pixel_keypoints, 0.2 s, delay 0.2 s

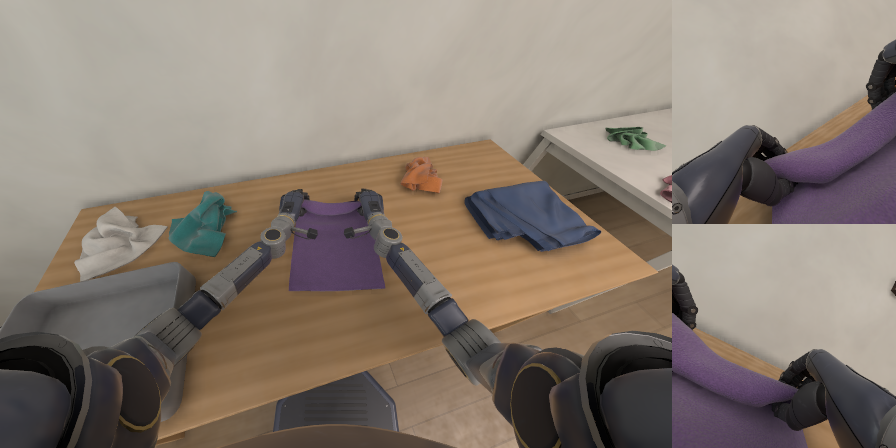R 81 -76 816, -22 -8 97, -3 -100 -8, 14, tips 15 32 124, 21 62 125, 4 61 125, -13 62 122, -28 64 109. L -110 -74 815, 22 -7 97, -4 100 8, 13, tips 15 -33 124, 21 -61 125, 4 -61 125, -12 -62 122, -28 -64 109. Base. Head 0 52. Camera 1425, 0 -62 -79

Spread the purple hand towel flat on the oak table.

R533463497521476497521457498t500499500i500501500m500502500r500502500l500502500 L456465498469477498469459499t500504500i500498500m500498500r500498500l500499500 B500500500 E501500
